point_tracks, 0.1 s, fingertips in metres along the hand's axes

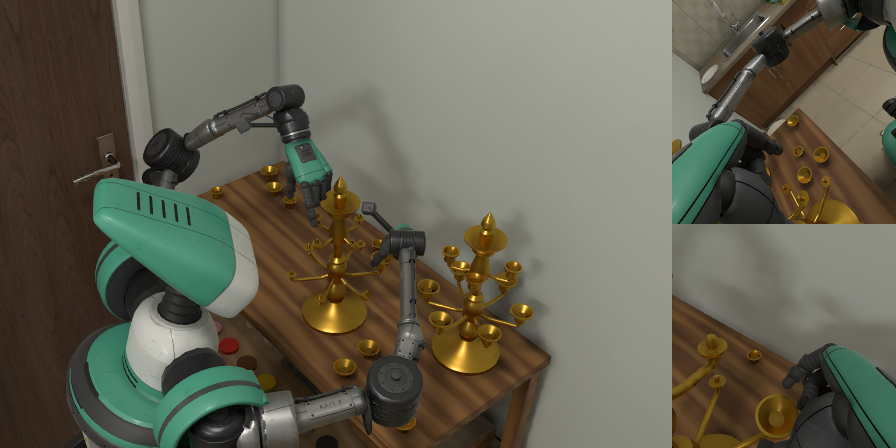R 104 65 1847, -42 48 77, 56 -53 64, 38, tips 15 10 124, 15 83 126, 6 43 73, -10 40 65, -21 39 57. L -68 -33 1696, -3 80 60, -49 -54 68, 63, tips 15 8 124, 15 -97 126, 6 -44 74, -10 -41 65, -22 -39 59. Base. Camera 1336, 4 -79 -61
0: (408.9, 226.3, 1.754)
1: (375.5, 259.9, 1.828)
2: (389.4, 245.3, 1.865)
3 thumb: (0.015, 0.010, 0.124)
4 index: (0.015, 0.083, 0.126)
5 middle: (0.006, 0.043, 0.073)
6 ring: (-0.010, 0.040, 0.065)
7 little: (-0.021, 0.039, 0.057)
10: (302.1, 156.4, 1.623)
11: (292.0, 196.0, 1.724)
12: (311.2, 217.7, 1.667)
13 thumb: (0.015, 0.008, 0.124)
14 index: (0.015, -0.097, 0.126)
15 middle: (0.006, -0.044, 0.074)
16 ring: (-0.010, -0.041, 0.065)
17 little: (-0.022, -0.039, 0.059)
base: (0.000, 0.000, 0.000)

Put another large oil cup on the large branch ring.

0: (409.5, 221.3, 1.731)
1: (375.3, 256.8, 1.802)
2: (388.0, 241.4, 1.840)
5 middle: (0.006, 0.043, 0.074)
7 little: (-0.021, 0.039, 0.059)
10: (294.3, 150.7, 1.645)
11: (281.2, 191.9, 1.740)
12: (305.4, 210.7, 1.690)
13 thumb: (0.015, 0.007, 0.124)
14 index: (0.015, -0.099, 0.125)
15 middle: (0.006, -0.044, 0.075)
16 ring: (-0.010, -0.041, 0.066)
17 little: (-0.020, -0.039, 0.060)
